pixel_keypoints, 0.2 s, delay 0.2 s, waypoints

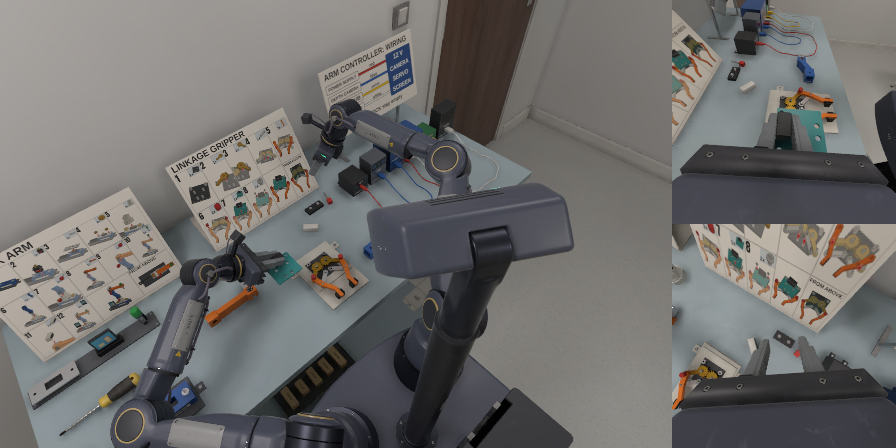R -65 -178 1228, -41 51 76, 22 -75 63, 41. L -159 91 1064, 67 -9 74, 65 56 -51, 19. Base. Camera 1007, -6 -64 -76

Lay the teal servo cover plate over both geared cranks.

R493374500475422500480403500 L418539502456532507452525497 B500500500
